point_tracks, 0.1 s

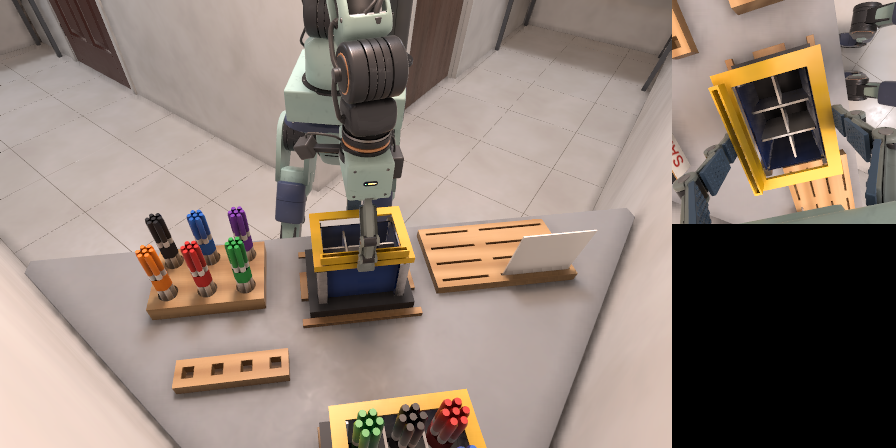R 38 18 649, 0 68 73, -12 -73 68, 115. Base. Camera 625, 0 -68 -73
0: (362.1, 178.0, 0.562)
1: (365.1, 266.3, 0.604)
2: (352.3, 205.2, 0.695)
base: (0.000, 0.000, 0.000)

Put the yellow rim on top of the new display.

0: (361.9, 179.0, 0.563)
1: (364.5, 264.6, 0.608)
2: (352.6, 207.9, 0.694)
